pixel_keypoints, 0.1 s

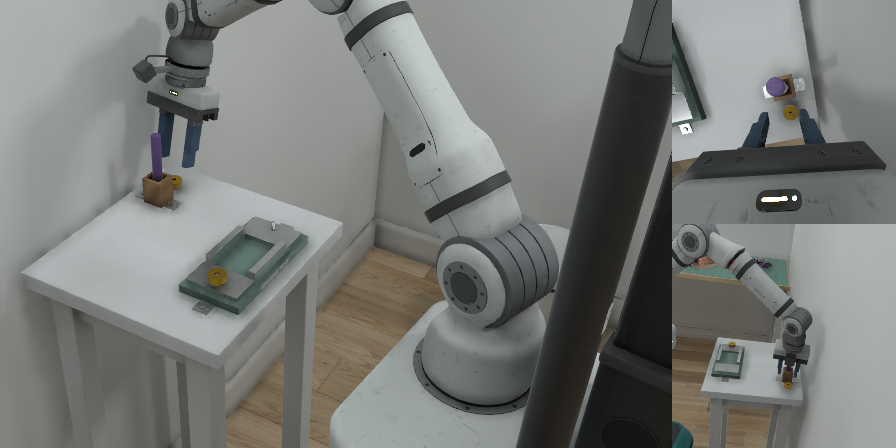R -259 -112 1429, -19 91 37, -82 -35 45, 43. Base. Camera 803, 5 -82 -57

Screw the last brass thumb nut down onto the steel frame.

R348289507353404507323385506 B500500500
